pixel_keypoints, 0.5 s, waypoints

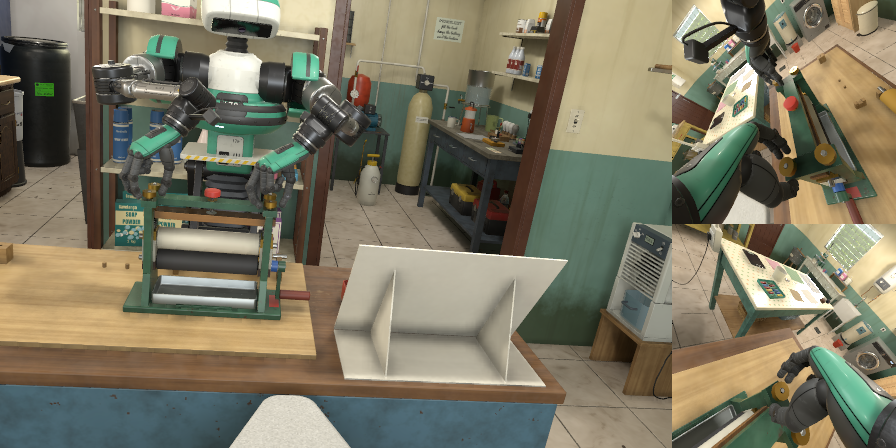R -385 -69 1187, -13 94 31, -77 10 -63, 38, tips 15 20 124, 24 73 125, 6 73 125, -10 40 65, -21 39 59. L -139 -48 1225, -12 94 30, 93 1 36, 37, tips 15 -21 124, 24 -73 125, 6 -73 125, -10 -40 65, -21 -39 60. Base. Camera 630, 12 -94 -31

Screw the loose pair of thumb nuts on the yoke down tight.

R316364500325446507303453492t500500500i500499500m500500500r500500500l500500500 L439382500446462509422467490t500499500i500500500m500501500r500500500l500500500
